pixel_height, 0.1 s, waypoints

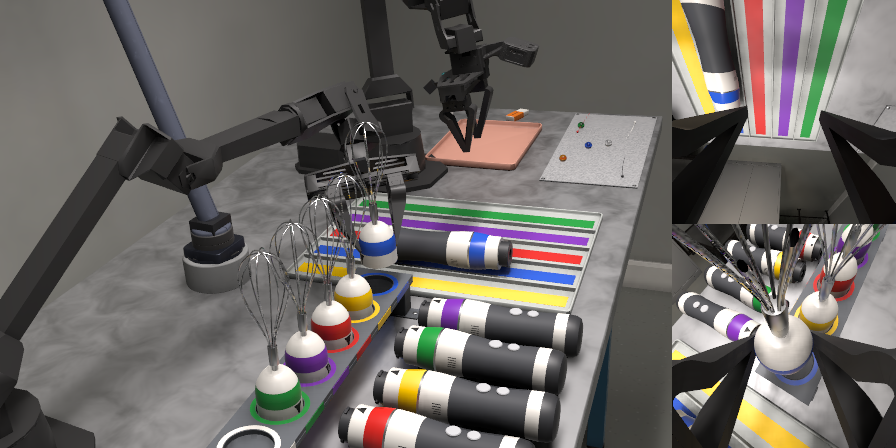R 15 467 964, 15 73 -67, -99 7 -14, 46. L 176 424 1212, 14 99 -7, 39 2 92, 66. Camera 588, -3 41 91, 100 8 0

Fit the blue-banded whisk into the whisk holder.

R375240121499500500496 L472136164500500500499
